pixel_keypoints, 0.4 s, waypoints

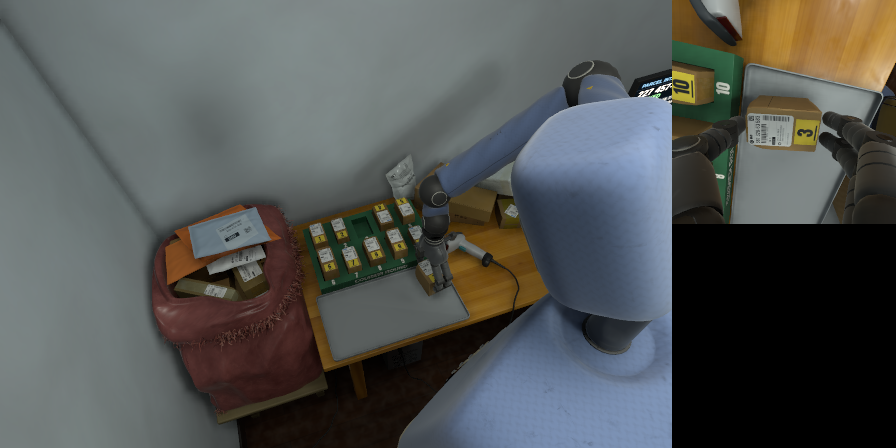R 312 158 1394, 11 64 76, 41 67 -62, 99, tips 0 -62 177, 15 60 178, -15 60 178. Base. Camera 2034, -11 -63 -77

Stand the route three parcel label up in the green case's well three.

R595541506582551507604594504t500499500i500501500m500501500 B500500500
